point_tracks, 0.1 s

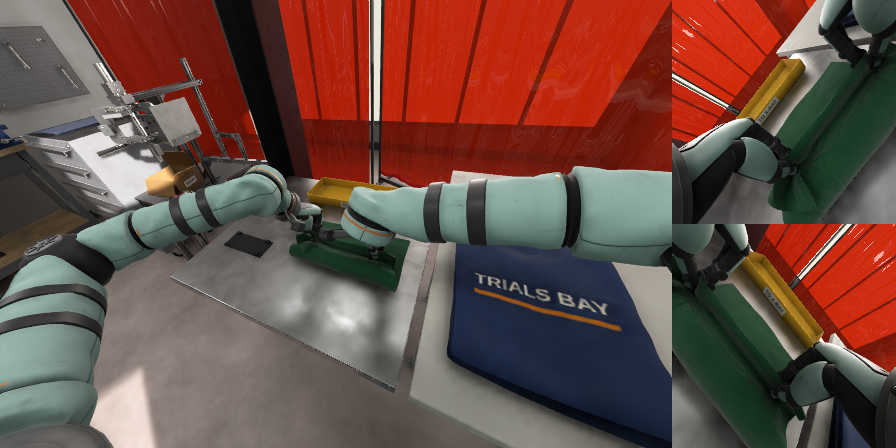R 88 66 499, 10 79 61, 33 -60 72, 0, tips 12 34 104, 18 41 105, 3 40 106. L -54 30 562, 8 79 61, -57 54 -62, 0, tips 12 -34 104, 19 -40 105, 3 -38 105. Base. Camera 440, -11 -76 -65
0: (375.4, 207.9, 0.426)
1: (373.8, 255.6, 0.492)
2: (375.6, 249.3, 0.507)
3: (0.012, 0.034, 0.104)
4: (0.018, 0.041, 0.105)
5: (0.003, 0.040, 0.106)
10: (306.0, 193.7, 0.489)
11: (311.1, 237.4, 0.556)
12: (316.1, 232.8, 0.569)
13: (0.012, -0.034, 0.104)
14: (0.019, -0.040, 0.105)
15: (0.003, -0.038, 0.105)
base: (0.000, 0.000, 0.000)

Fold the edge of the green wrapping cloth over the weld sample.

0: (375.4, 207.6, 0.427)
1: (373.8, 255.3, 0.493)
2: (375.6, 249.1, 0.507)
3: (0.018, 0.069, 0.082)
4: (0.015, 0.016, 0.090)
5: (0.005, 0.027, 0.097)
10: (306.1, 193.6, 0.490)
11: (311.3, 237.2, 0.558)
12: (316.2, 232.6, 0.570)
13: (0.018, -0.069, 0.083)
14: (0.013, -0.015, 0.089)
15: (0.005, -0.026, 0.097)
